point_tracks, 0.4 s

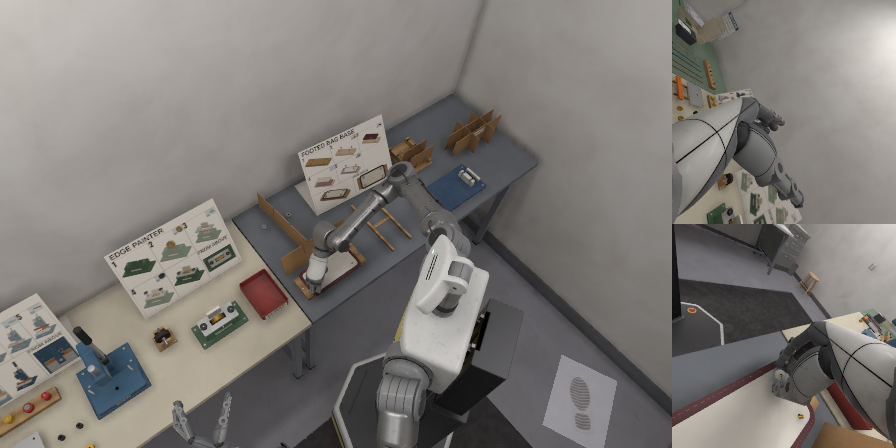R -68 235 1862, -5 54 84, -33 78 -53, 22, tips 15 31 134, 26 69 135, 6 70 135, -11 46 62. L -327 439 1188, -18 -91 37, 98 -14 12, 104, tips 9 10 133, 25 -112 135, 7 -113 135, -11 -113 131. Base. Camera 1735, 4 -54 -84
0: (318.2, 269.6, 1.761)
1: (319.4, 279.3, 1.873)
2: (315.6, 288.6, 1.851)
3: (0.015, 0.031, 0.134)
4: (0.026, 0.069, 0.135)
5: (0.006, 0.070, 0.135)
6: (-0.011, 0.046, 0.062)
10: (206.3, 454.0, 1.143)
11: (227.8, 396.3, 1.195)
12: (176.8, 405.7, 1.180)
13: (0.009, 0.010, 0.133)
14: (0.025, -0.112, 0.135)
15: (0.007, -0.113, 0.135)
16: (-0.011, -0.113, 0.131)
base: (0.000, 0.000, 0.000)

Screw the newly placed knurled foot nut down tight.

0: (318.1, 269.4, 1.762)
1: (319.2, 279.9, 1.872)
2: (316.0, 287.8, 1.853)
3: (0.016, 0.034, 0.134)
4: (0.026, 0.068, 0.135)
5: (0.007, 0.066, 0.135)
6: (-0.011, 0.044, 0.071)
10: (206.5, 453.8, 1.143)
11: (228.0, 396.1, 1.195)
12: (177.0, 405.5, 1.180)
base: (0.000, 0.000, 0.001)
